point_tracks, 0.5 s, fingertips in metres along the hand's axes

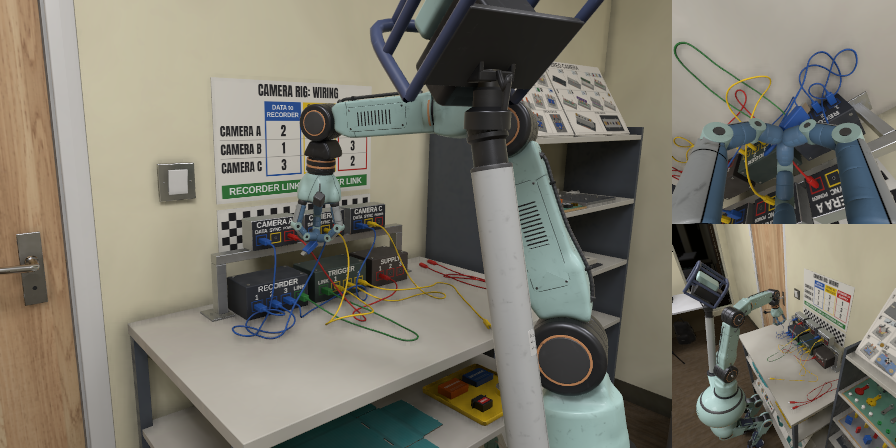R -42 36 1084, -7 95 29, -88 -20 44, 1, tips 0 -10 132, 5 3 130, -8 6 133. Base. Camera 1296, 0 -98 -20
0: (318.6, 185.1, 1.048)
1: (319.5, 240.9, 1.079)
2: (310.9, 238.8, 1.088)
3 thumb: (0.000, -0.010, 0.132)
4 index: (0.005, 0.003, 0.130)
5 middle: (-0.008, 0.006, 0.133)
base: (0.000, 0.000, 0.000)

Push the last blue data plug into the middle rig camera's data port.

0: (332.6, 185.9, 1.088)
1: (323.4, 236.1, 1.134)
2: (320.0, 231.6, 1.150)
3 thumb: (0.000, -0.006, 0.129)
4 index: (0.003, 0.002, 0.129)
5 middle: (-0.002, 0.002, 0.128)
